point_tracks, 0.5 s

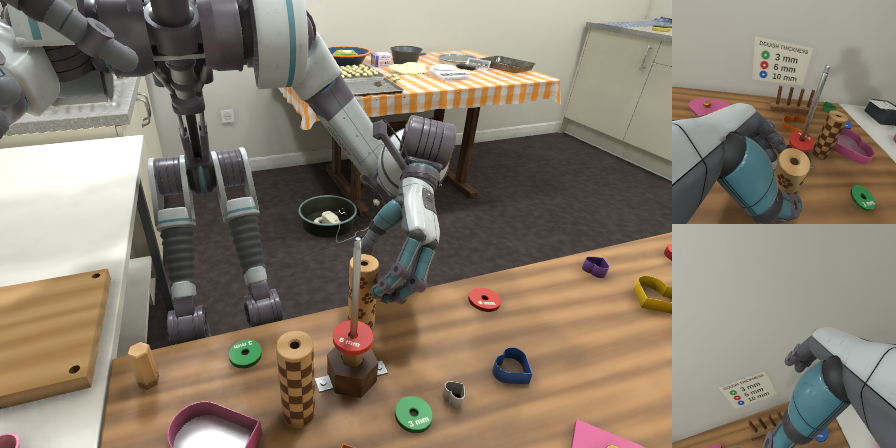R -200 -113 311, 76 60 25, -11 50 -86, 119, tips 21 -14 152, 30 130 154, 6 130 155. L 56 78 670, -62 77 16, -42 -49 77, 60, tips 21 -18 153, 30 -98 155, 6 -100 154. Camera 539, 1 -84 -54
0: (-104.5, -56.0, 0.281)
1: (115.3, 53.6, 0.370)
2: (-15.5, 90.0, 0.251)
3: (0.021, -0.014, 0.152)
4: (0.030, 0.130, 0.154)
5: (0.006, 0.130, 0.155)
10: (419.5, 213.6, 0.651)
11: (358.6, 258.4, 0.700)
12: (383.1, 287.9, 0.639)
13: (0.021, -0.018, 0.153)
14: (0.030, -0.098, 0.155)
15: (0.006, -0.100, 0.154)

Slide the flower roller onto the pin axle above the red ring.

0: (-103.9, -56.0, 0.281)
1: (115.7, 53.6, 0.370)
2: (-14.7, 90.0, 0.251)
10: (416.0, 214.9, 0.649)
11: (356.5, 261.1, 0.696)
12: (378.1, 287.7, 0.641)
13: (0.021, -0.023, 0.153)
14: (0.030, -0.092, 0.155)
15: (0.006, -0.094, 0.155)
